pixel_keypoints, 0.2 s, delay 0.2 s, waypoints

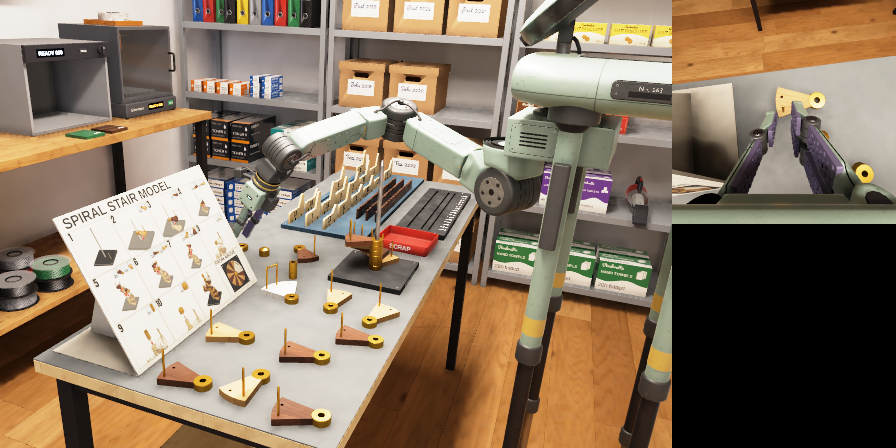R -237 12 1458, -47 71 52, 49 -28 82, 18. Base. Camera 604, 4 -94 -34

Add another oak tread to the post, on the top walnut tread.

R417472515394527515403520514 B500500500
